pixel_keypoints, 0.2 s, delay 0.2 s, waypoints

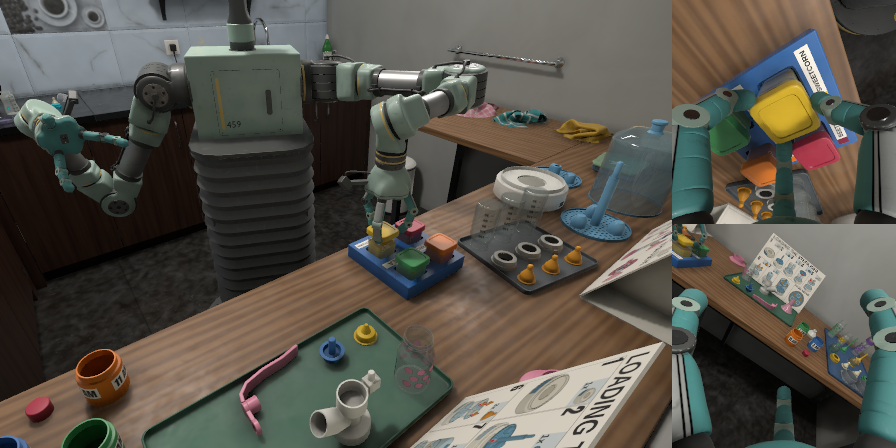R -524 -151 777, 76 40 -51, -64 34 -69, 142, tips 0 -82 147, 71 41 147, -71 41 147. L 105 11 820, -1 85 52, -61 -42 67, 58, tips 0 35 146, 33 -19 146, -32 -18 146. Base. Camera 528, 1 -85 -52

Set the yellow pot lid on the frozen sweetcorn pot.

R224365500 L551432501537498495557517507t500485496i476510492m523511492 B500500500
